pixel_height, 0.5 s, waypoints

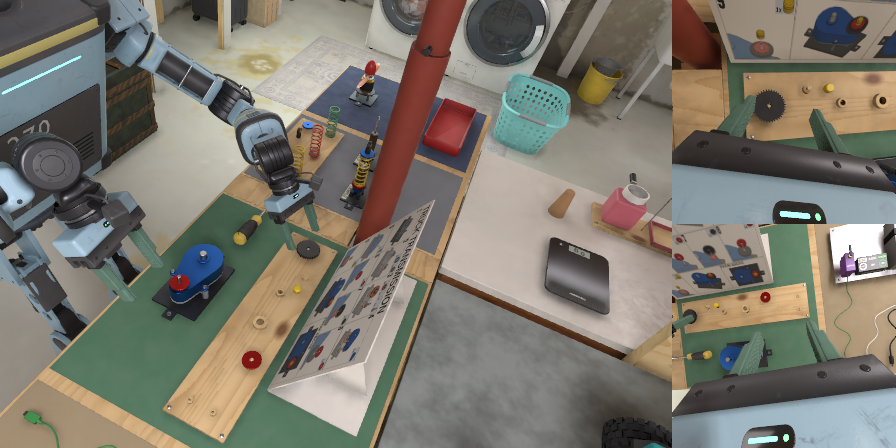R -202 595 421, 48 86 -17, -32 0 -95, 60. L 53 802 731, 42 85 -33, -62 0 -79, 76. Base. Camera 884, 12 71 69, 99 -16 0

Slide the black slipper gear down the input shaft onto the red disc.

R140276289 L309238058500496499500 B500500500
